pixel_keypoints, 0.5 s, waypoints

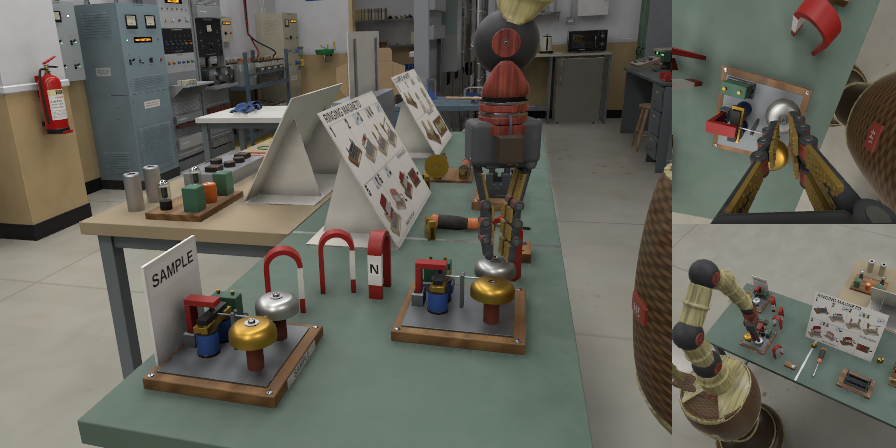R 231 30 837, 5 95 30, 100 -5 0, 14. Base. Camera 400, -5 -95 -31

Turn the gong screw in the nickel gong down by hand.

R667408504660535488666525520 B500500500
